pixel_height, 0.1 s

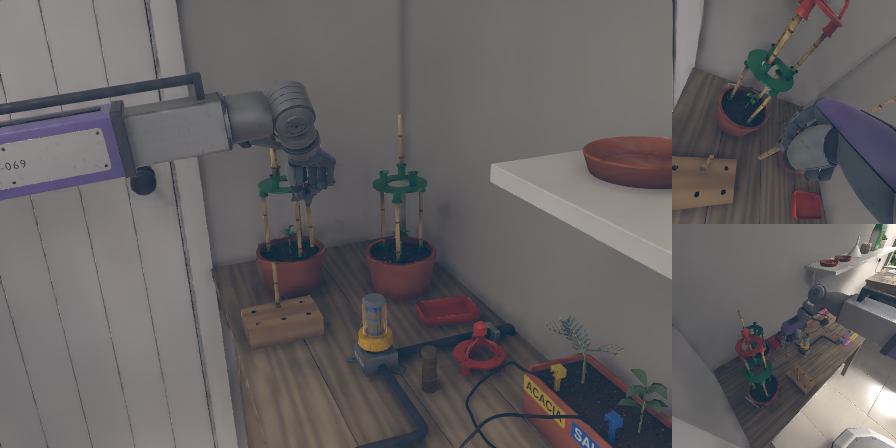R -76 395 1080, 0 100 0, 18 0 98, 0, tips 26 69 91, 21 92 122, 6 34 100, -8 27 81, -18 28 72. Base. Camera 639, -2 37 93, 100 5 0

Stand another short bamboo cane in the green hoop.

R326180279500507500500t499500500i500500500m500500499r500500499l500500500 B500500500
